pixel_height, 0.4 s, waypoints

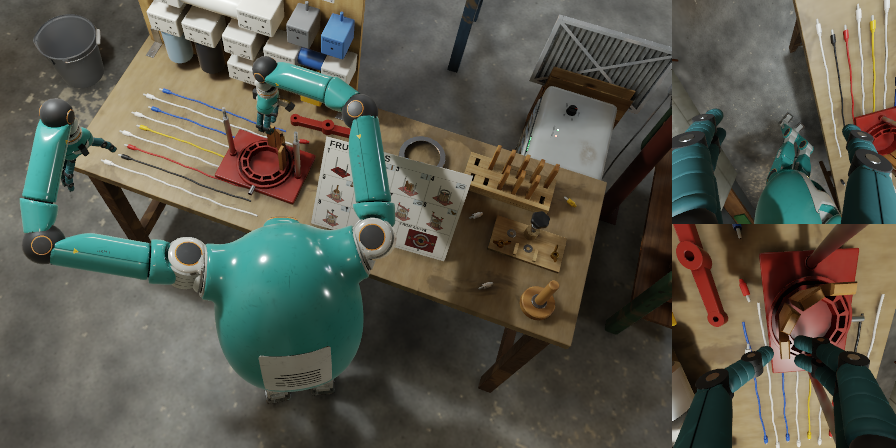R -158 1610 1121, -1 100 -5, -36 -5 -93, 22, tips 0 -20 145, 12 19 146, -12 19 146. L -609 1456 872, 0 100 1, 66 -1 75, 126, tips 0 75 145, 12 -74 147, -12 -74 147. Base. Camera 1771, 2 90 44, 100 -3 0

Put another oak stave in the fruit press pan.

R318120188501540499501t500501500i500501500m500501500 L089165315 B500500500
